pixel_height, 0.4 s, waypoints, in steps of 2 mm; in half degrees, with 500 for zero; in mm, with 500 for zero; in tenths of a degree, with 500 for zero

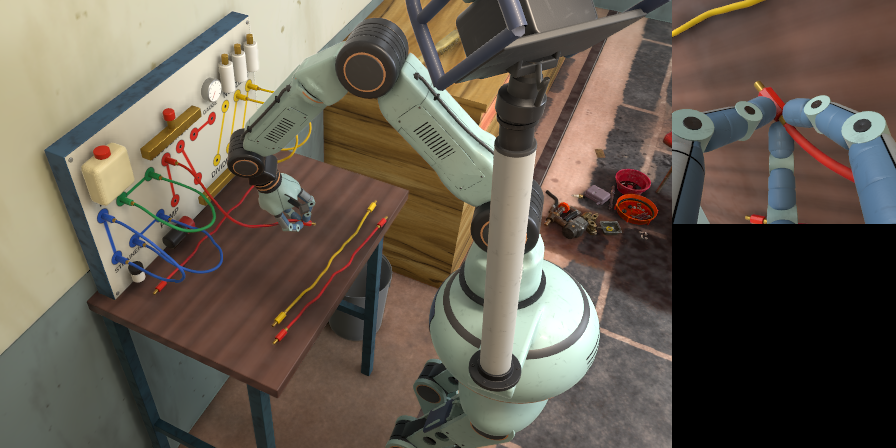R -78 1025 1067, 37 91 20, -89 40 -21, 6, tips 0 -15 147, 9 3 145, -9 3 145. Base. Camera 1948, 0 70 72, 100 -1 0

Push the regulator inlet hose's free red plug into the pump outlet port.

R276195478513446513494t500504498i491497496m510498495 B500500500
